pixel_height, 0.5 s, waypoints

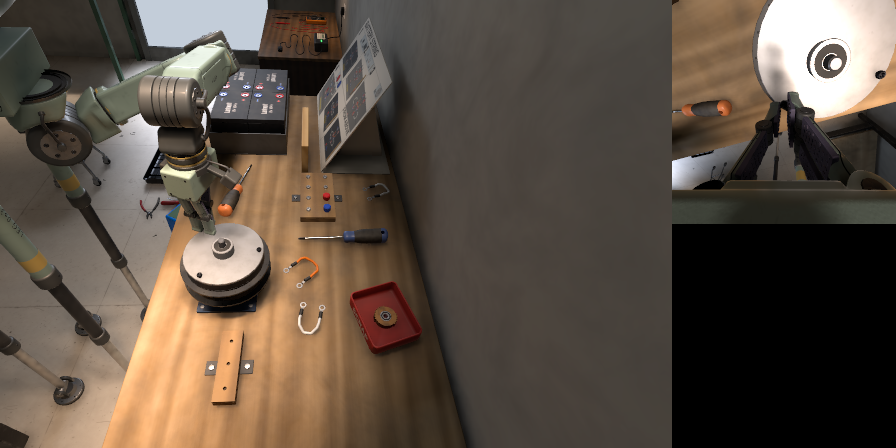R -213 518 475, 0 100 0, -26 0 -97, 8. Camera 636, 5 73 68, 100 -7 0

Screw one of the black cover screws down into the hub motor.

R209219119500637500498
